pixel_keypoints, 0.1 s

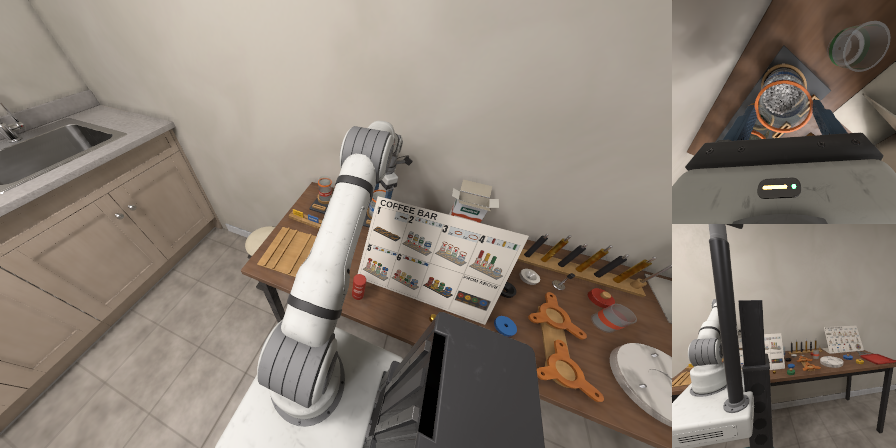R 186 -120 981, 0 68 74, 37 69 -63, 80. Base. Head -66 47. Camera 757, 0 -68 -73

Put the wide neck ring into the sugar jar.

R548419503539446498549465506 B500500500 E500500
